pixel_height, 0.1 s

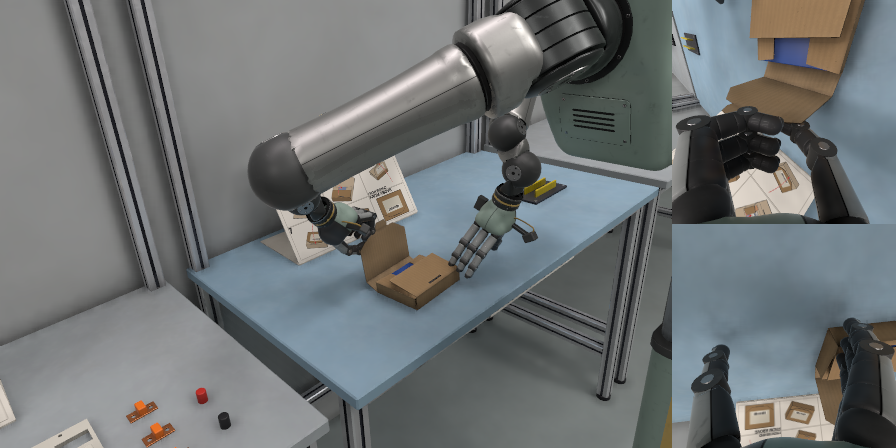R 275 612 1073, -30 93 19, -69 -8 -72, 126, tips 0 -75 145, 23 74 147, 0 74 146, -23 73 147. L 8 551 1057, 47 75 47, -53 67 -52, 0, tips 0 0 145, 23 -11 108, 0 -12 109, -23 -11 109. Base. Camera 649, -4 42 90, 100 9 0

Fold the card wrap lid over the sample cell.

R478254036500500499500t500500500i500501500m500500500r500498500 L372244108500500499501t500499500i500500500m500499500r500500499 B500500500
